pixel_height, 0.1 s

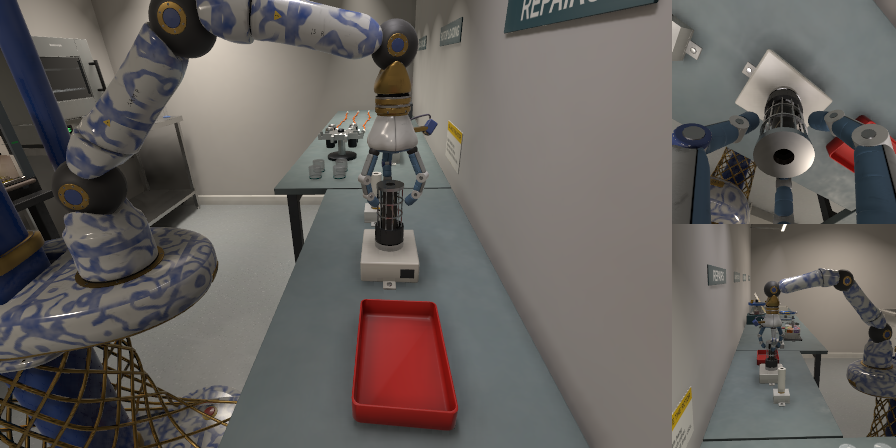R 92 235 595, 0 100 -1, 0 -1 -100, 56, tips 0 -36 146, 32 18 146, -31 18 147. Camera 388, -2 44 90, 100 5 0

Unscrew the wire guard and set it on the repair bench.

R390194153500559500500t500500500i500500500m500500500
